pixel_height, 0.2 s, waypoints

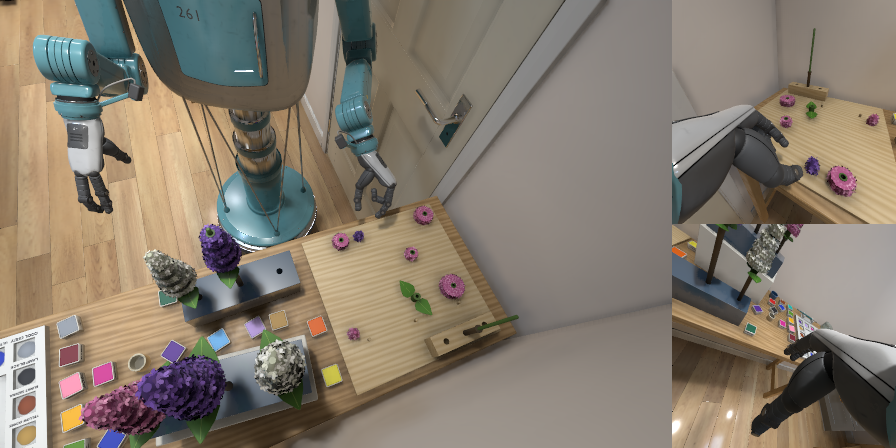R -387 590 363, 0 100 0, -7 0 -100, 96, tips 15 -12 123, 21 106 124, 4 106 125. L 147 684 382, -21 77 -60, -94 0 33, 21, tips 15 -22 124, 15 -72 126, 7 -44 74. Base. Camera 761, 9 89 44, 100 -10 0

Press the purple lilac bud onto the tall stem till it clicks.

R115182172 L365217063t500500500i500500500m500500500
